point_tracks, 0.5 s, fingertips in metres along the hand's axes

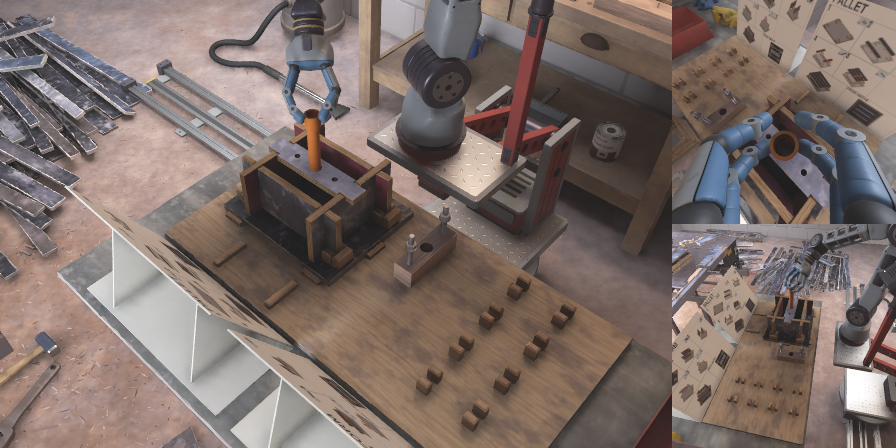R -46 -211 1312, 4 100 5, -100 4 0, 24, tips 18 -20 147, 18 20 147, -18 21 147, -18 -21 147. Camera 1984, -2 -69 -73
0: (308.7, 51.2, 1.307)
1: (322.3, 113.5, 1.312)
2: (299.8, 114.3, 1.312)
3 thumb: (0.018, -0.020, 0.147)
4 index: (0.018, 0.020, 0.147)
5 middle: (-0.018, 0.021, 0.147)
6 ring: (-0.018, -0.021, 0.147)

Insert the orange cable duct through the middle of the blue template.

0: (308.9, 54.2, 1.311)
1: (322.5, 116.2, 1.317)
2: (300.0, 117.0, 1.317)
4 index: (0.018, 0.020, 0.146)
5 middle: (-0.018, 0.005, 0.142)
6 ring: (-0.018, -0.005, 0.141)
